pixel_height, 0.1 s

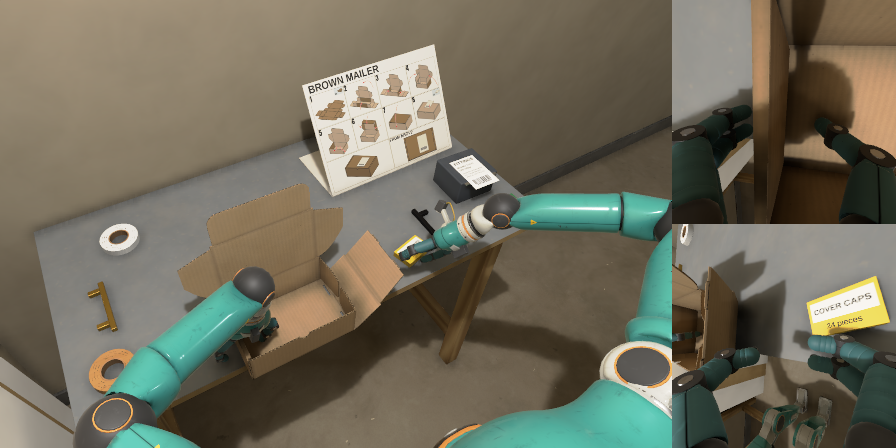R 181 864 696, -65 75 11, 68 52 51, 47, tips 0 -33 130, 12 31 130, -12 32 130. L -180 905 498, -21 97 9, 87 14 48, 69, tips 0 43 144, 12 -43 145, -12 -43 145. Base. Camera 930, 1 74 68, 100 -1 0

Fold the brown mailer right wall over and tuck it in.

R398261059500500504499t500500501i500500500m500500500 L243347012497500503511t500511501i500500500m500500500 B500500500
